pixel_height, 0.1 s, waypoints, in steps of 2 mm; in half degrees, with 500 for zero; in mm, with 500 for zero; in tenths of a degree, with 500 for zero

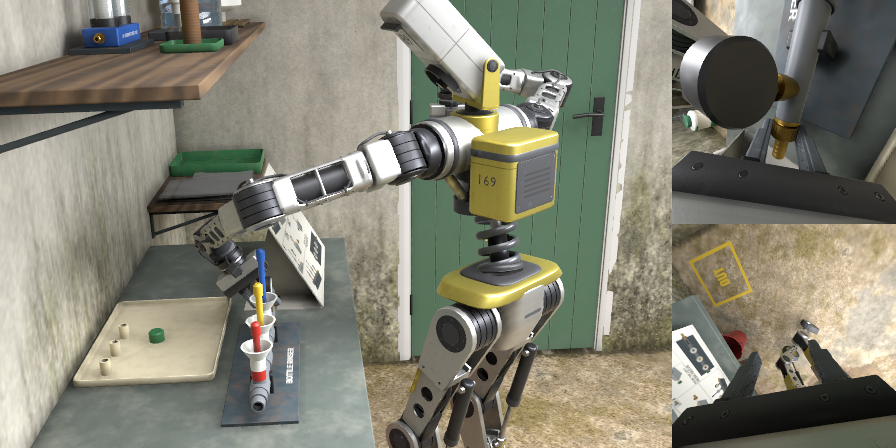R 297 441 1946, 0 100 0, 100 0 -9, 66. L -177 701 1528, 58 82 -2, -82 58 -2, 32. Base. Camera 1529, -1 32 95, 100 3 0

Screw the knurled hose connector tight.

R449147544501499500501 L266304414501500463468 B501500500
